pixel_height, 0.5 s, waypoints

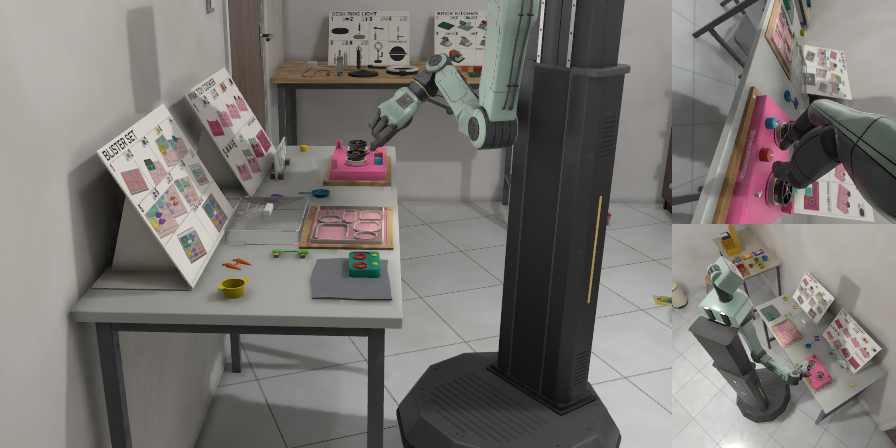R 112 520 2041, -51 80 32, -54 0 -84, 11, tips 19 36 148, 21 78 150, 9 54 76, -13 52 67. Base. Camera 601, 0 35 94, 100 1 0

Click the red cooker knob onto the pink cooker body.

R361131115500502499517t501488501i499510500m499500510r500497512 B500500500
